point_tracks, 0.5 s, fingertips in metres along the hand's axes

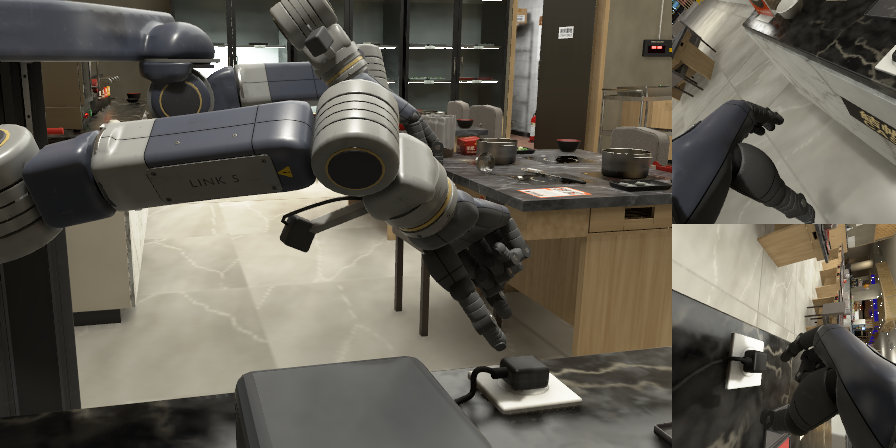R 152 88 646, 54 84 3, 33 -25 91, 41, tips 15 8 124, 18 84 126, 6 44 74, -10 40 66, -21 39 60. L 70 -63 920, 0 98 20, -100 -1 6, 96, tips 15 12 123, 21 -106 124, 4 -106 125, -13 -107 122, -28 -104 102. Camera 326, 0 -97 -23
0: (429.9, 208.5, 0.642)
1: (494.7, 330.1, 0.618)
2: (502.2, 305.5, 0.674)
3 thumb: (0.015, 0.008, 0.124)
4 index: (0.018, 0.084, 0.126)
5 middle: (0.006, 0.044, 0.074)
6 ring: (-0.010, 0.040, 0.066)
7 little: (-0.021, 0.039, 0.060)
10: (389.5, 83.1, 0.897)
11: (344.2, 175.0, 0.924)
12: (431.9, 175.9, 0.917)
13 thumb: (0.015, 0.012, 0.123)
14 index: (0.021, -0.106, 0.124)
15 middle: (0.004, -0.106, 0.125)
16 ring: (-0.013, -0.107, 0.122)
17 little: (-0.028, -0.104, 0.102)

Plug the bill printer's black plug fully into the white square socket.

0: (390.7, 177.6, 0.644)
1: (453.6, 297.6, 0.621)
2: (464.4, 275.6, 0.677)
3 thumb: (0.015, 0.007, 0.124)
4 index: (0.016, 0.086, 0.125)
6 ring: (-0.010, 0.040, 0.065)
10: (389.4, 83.5, 0.895)
11: (343.8, 175.4, 0.923)
12: (431.6, 176.4, 0.916)
